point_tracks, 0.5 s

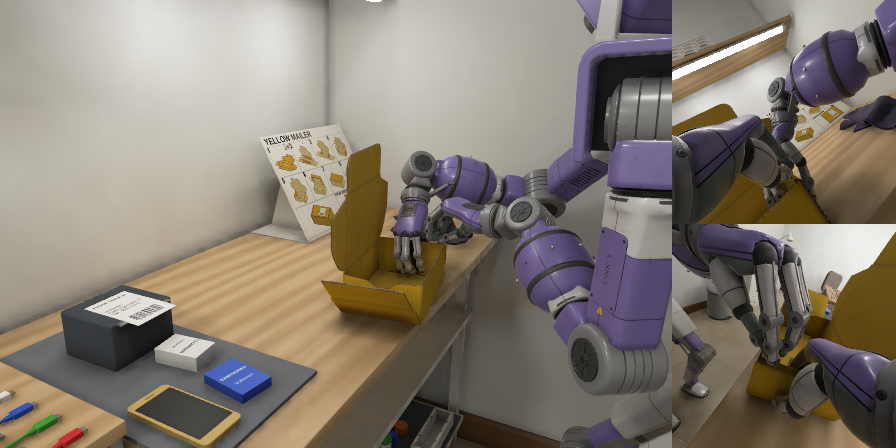R 185 89 1140, 18 97 18, -49 24 -84, 15, tips 16 34 124, 21 58 125, 4 70 125, -12 78 121. L 220 26 1104, -42 59 69, 49 78 -37, 0, tips 15 -42 124, 22 -51 126, 4 -49 125, -13 -51 122. Base. Camera 1214, 0 -96 -28
0: (411.6, 210.2, 1.118)
1: (422.9, 261.4, 1.154)
2: (417.1, 266.4, 1.125)
3: (0.016, 0.034, 0.124)
4: (0.021, 0.058, 0.125)
5: (0.004, 0.070, 0.125)
6: (-0.012, 0.078, 0.121)
10: (473.7, 199.6, 1.022)
11: (442.0, 239.0, 1.100)
12: (436.6, 231.4, 1.108)
13: (0.015, -0.042, 0.124)
14: (0.022, -0.051, 0.126)
15: (0.004, -0.049, 0.125)
16: (-0.013, -0.051, 0.122)
base: (0.000, 0.000, 0.000)

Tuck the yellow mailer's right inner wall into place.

0: (411.4, 210.2, 1.118)
1: (422.4, 261.6, 1.152)
2: (417.3, 266.1, 1.126)
3: (0.016, 0.037, 0.123)
4: (0.021, 0.056, 0.124)
5: (0.004, 0.071, 0.124)
10: (472.6, 208.7, 1.027)
11: (441.2, 247.2, 1.105)
12: (435.8, 239.7, 1.113)
13: (0.020, -0.077, 0.103)
14: (0.019, -0.028, 0.113)
15: (0.005, -0.038, 0.119)
